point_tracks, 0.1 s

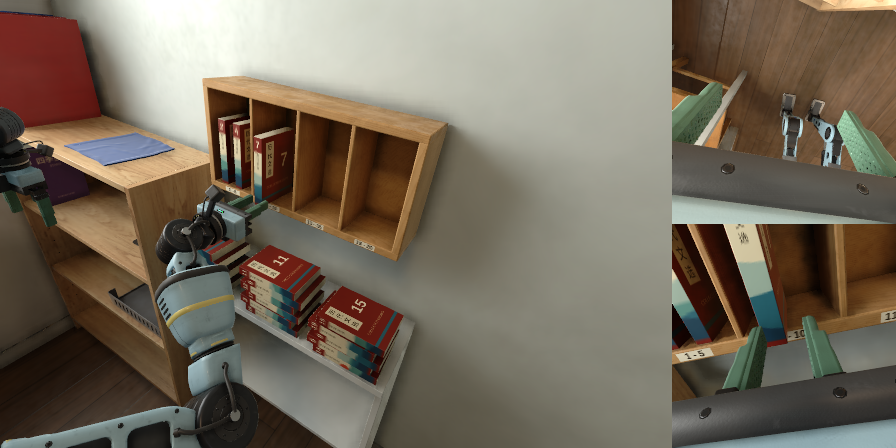R -190 -50 758, 49 -41 77, 86 34 -37, 36. L -729 -25 770, -12 85 52, 93 28 -25, 110. Base. Camera 685, 12 -85 -52
0: (215.2, 222.6, 0.665)
1: (245.7, 198.3, 0.768)
2: (263.9, 205.8, 0.747)
10: (11.5, 165.8, 0.708)
11: (50.7, 220.3, 0.753)
12: (13.7, 205.5, 0.786)
base: (0.000, 0.000, 0.000)

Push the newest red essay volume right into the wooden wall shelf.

0: (221.0, 219.4, 0.663)
1: (250.8, 195.5, 0.766)
2: (269.2, 203.0, 0.745)
10: (11.6, 165.8, 0.708)
11: (50.8, 220.3, 0.754)
12: (13.8, 205.5, 0.787)
